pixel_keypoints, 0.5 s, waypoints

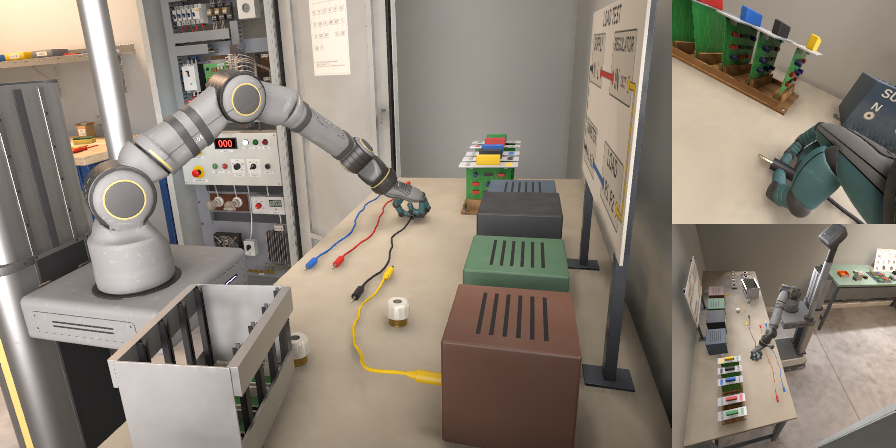R 185 -14 1220, 20 75 63, 94 4 -35, 1, tips 15 28 90, 16 47 92, 6 37 55. Base. Camera 372, -7 -95 -31

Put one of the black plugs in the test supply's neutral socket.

R559399488565462485571463486t502515491i504484489m500501497 B500500500
